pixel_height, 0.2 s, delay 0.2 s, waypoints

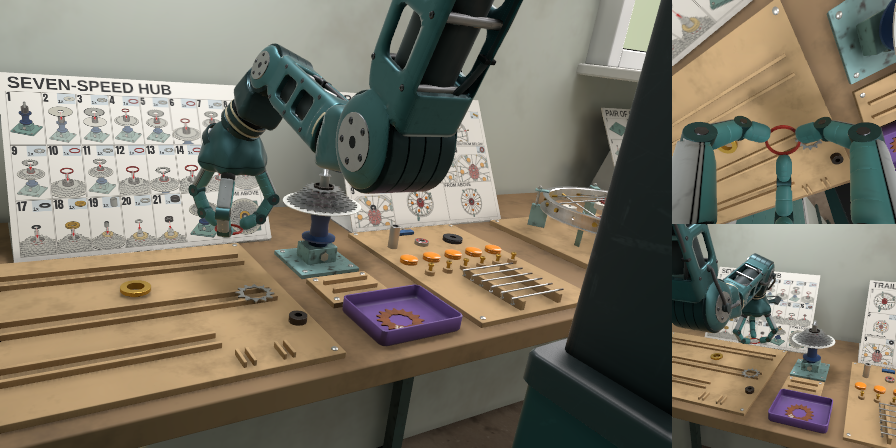R -125 287 777, 0 100 1, 87 1 -49, 34, tips 0 -26 136, 20 12 137, -24 14 136. Base. Camera 367, 4 32 95, 99 -11 0

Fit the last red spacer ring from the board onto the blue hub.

R256168170499498500485t500505497i492496495m508495495 B500500500
